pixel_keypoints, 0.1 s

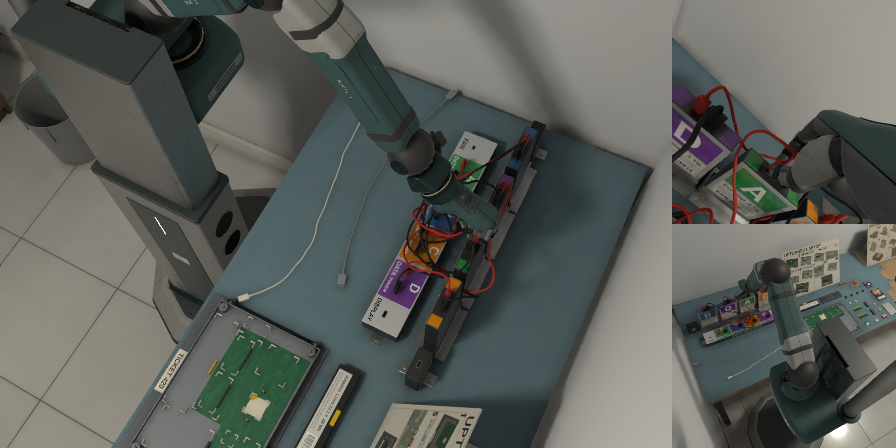R 248 21 1376, 11 51 85, 86 38 -34, 0, tips 16 42 123, 16 60 124, 7 45 63. Base. Camera 1431, -7 -44 -89

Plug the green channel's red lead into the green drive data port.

R639462501631513501641519501t502513495i502487495m500500500
